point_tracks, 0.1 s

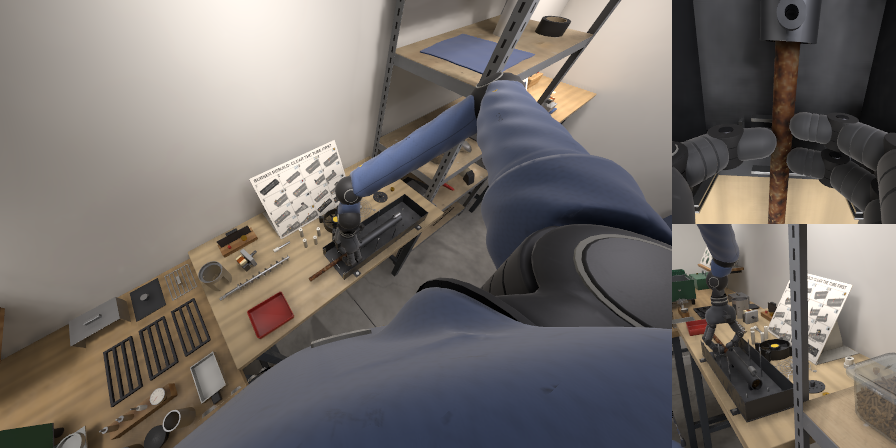R 40 134 950, -1 59 81, 60 65 -46, 9, tips 0 -18 159, 15 14 160, -15 13 161. Base. Head -24 55. Camera 1726, 0 -57 -82
0: (345.8, 239.7, 0.853)
1: (342.3, 252.2, 0.956)
2: (346.5, 257.0, 0.943)
3: (0.000, -0.018, 0.159)
4: (0.015, 0.014, 0.160)
5: (-0.015, 0.013, 0.161)
base: (0.000, 0.000, 0.000)
head: (-0.417, 0.957)

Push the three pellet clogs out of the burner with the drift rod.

0: (348.1, 238.3, 0.856)
1: (344.9, 251.6, 0.958)
2: (347.9, 255.0, 0.949)
3: (0.000, -0.005, 0.151)
4: (0.015, 0.004, 0.154)
5: (-0.015, 0.002, 0.154)
